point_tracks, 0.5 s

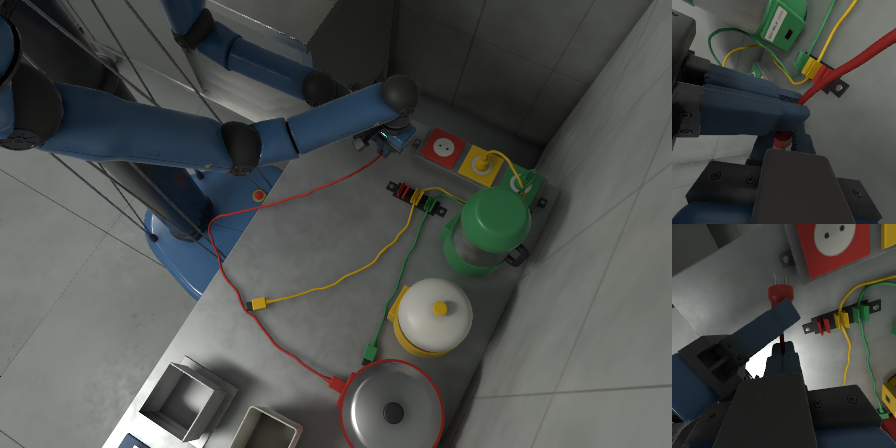R 112 -170 1178, -3 31 95, 76 63 -18, 5. L 145 -192 1212, 82 46 35, -51 30 81, 27. Base. Camera 1174, -4 -33 -94
0: (391.5, 122.2, 1.064)
1: (379.9, 144.9, 1.181)
2: (388.6, 151.6, 1.176)
10: (355.7, 113.7, 1.171)
11: (390.8, 145.4, 1.231)
12: (402.9, 136.9, 1.193)
base: (0.000, 0.000, 0.000)

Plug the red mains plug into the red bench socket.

0: (391.5, 122.1, 1.064)
1: (377.4, 142.9, 1.182)
2: (391.1, 153.6, 1.174)
10: (355.7, 113.7, 1.171)
11: (391.6, 144.8, 1.228)
12: (402.0, 137.4, 1.196)
